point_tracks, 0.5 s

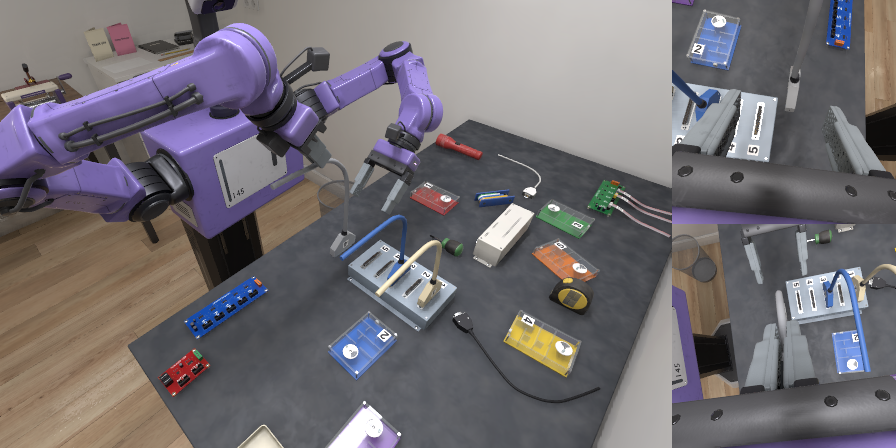R -29 -112 596, 41 33 85, 71 46 -53, 8. L 78 -55 792, -49 87 9, -71 -46 53, 80. Base. Camera 681, -1 -74 -67
0: (277.3, 111.1, 0.494)
1: (311.6, 151.5, 0.603)
2: (323.4, 157.7, 0.588)
10: (398.4, 149.1, 0.782)
11: (353.7, 188.5, 0.819)
12: (388.8, 207.8, 0.766)
base: (0.000, 0.000, 0.000)

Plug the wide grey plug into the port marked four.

0: (278.3, 111.2, 0.494)
1: (313.8, 152.3, 0.601)
2: (322.3, 156.7, 0.591)
10: (398.4, 149.2, 0.782)
11: (353.6, 188.6, 0.819)
12: (388.7, 207.8, 0.766)
